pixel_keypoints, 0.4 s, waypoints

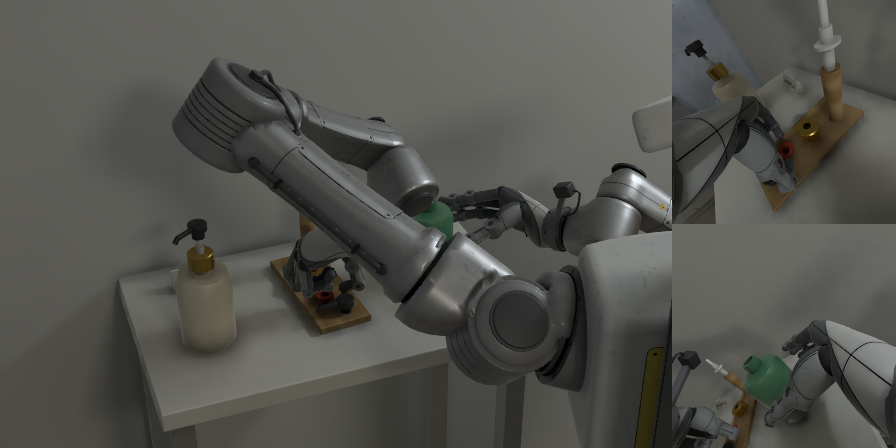R 176 -1 1675, -96 26 12, -3 -51 86, 100, tips 9 -8 134, 24 107 136, 7 110 135, -11 110 131. L -16 98 1641, 1 76 65, 100 -6 5, 23, tips 15 -23 122, 17 -78 124, 7 -47 80, -11 -44 71. Camera 952, -3 -86 -51

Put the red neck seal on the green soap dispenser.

R668477503595537506588481500t502508500i500498499m500492500r500492500 L487517504500607504476609504t501495500i500505500m501500500r500500500
